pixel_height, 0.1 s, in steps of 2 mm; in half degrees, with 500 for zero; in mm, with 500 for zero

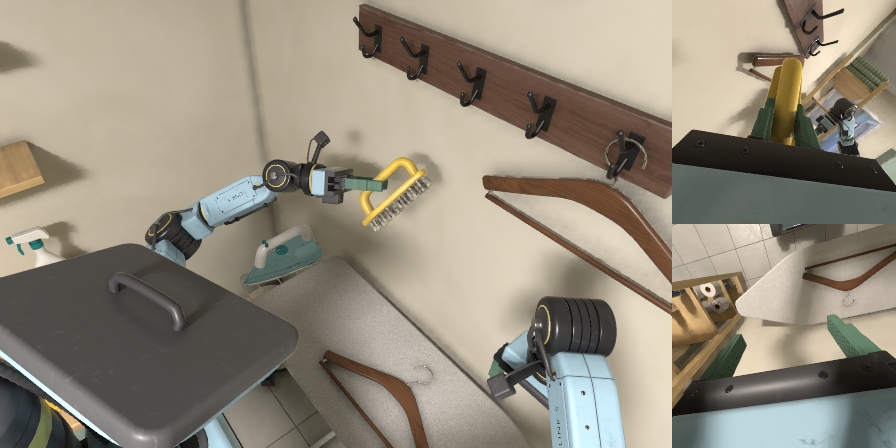R 271 668 328, 0 100 0, -60 0 80, 110. L 75 555 731, 94 -13 -33, -34 -49 -80, 25. Camera 2048, -1 67 74, 100 2 0

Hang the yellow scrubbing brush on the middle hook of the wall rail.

R527410690 L395161771486508483475
